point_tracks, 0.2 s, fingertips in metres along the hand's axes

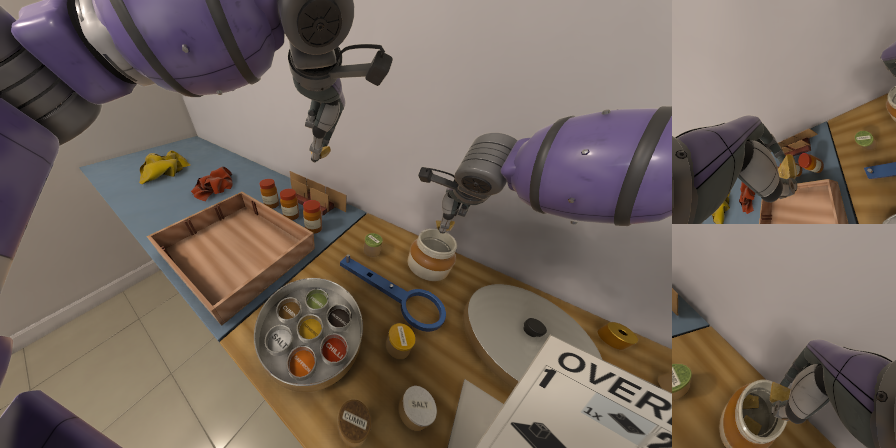R 260 -2 537, 0 77 64, 46 -57 68, 11, tips 15 28 125, 15 65 125, 7 44 66, -10 41 59. L -31 -137 415, -25 70 67, -26 62 -74, 13, tips 15 -27 124, 15 -66 125, 6 -44 68, -10 -42 60. Base. Head 20 40. Camera 1299, 0 -77 -64
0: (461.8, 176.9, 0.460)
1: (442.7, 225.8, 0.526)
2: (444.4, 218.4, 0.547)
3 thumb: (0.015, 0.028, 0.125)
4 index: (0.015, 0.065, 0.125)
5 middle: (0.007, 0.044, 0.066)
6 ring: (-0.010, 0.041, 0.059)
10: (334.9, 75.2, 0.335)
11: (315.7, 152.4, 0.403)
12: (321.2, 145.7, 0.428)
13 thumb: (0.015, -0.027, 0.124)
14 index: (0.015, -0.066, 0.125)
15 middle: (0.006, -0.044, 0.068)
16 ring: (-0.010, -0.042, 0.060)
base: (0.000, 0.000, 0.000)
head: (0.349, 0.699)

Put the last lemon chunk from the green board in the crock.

0: (455.9, 191.1, 0.481)
1: (438.5, 234.7, 0.552)
2: (439.6, 229.9, 0.565)
3 thumb: (0.015, 0.034, 0.124)
4 index: (0.016, 0.060, 0.124)
6 ring: (-0.010, 0.041, 0.060)
10: (335.1, 75.4, 0.335)
11: (316.9, 151.2, 0.408)
12: (320.3, 147.1, 0.423)
13 thumb: (0.015, -0.031, 0.123)
14 index: (0.016, -0.062, 0.125)
16 ring: (-0.010, -0.042, 0.059)
